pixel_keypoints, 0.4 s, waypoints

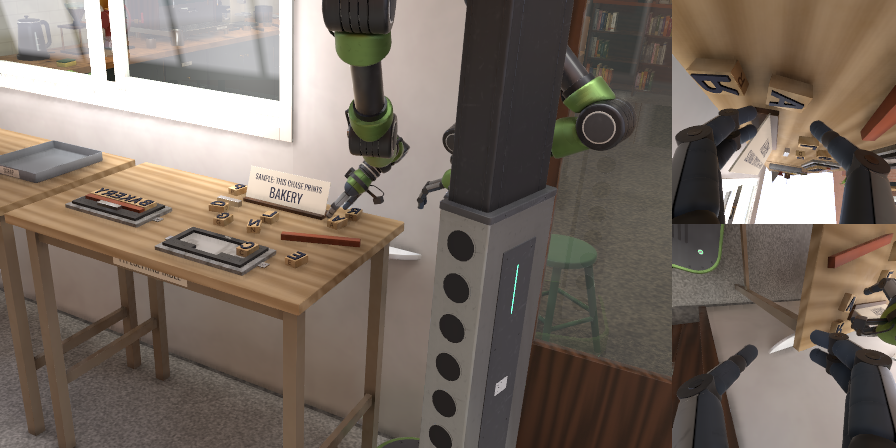R 260 -34 1875, -45 60 66, -79 -61 1, 57, tips 0 -38 145, 12 37 147, -12 36 147. L 4 -45 2013, -50 59 63, -49 41 -77, 58, tips 0 38 146, 12 -38 147, -12 -38 147. Base. Camera 795, 3 -92 -39

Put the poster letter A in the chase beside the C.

R623436500608491500587467500t500500500i500500500m500500500 L522448505495494509505481501t500488500i500512500m500512500 B500500500
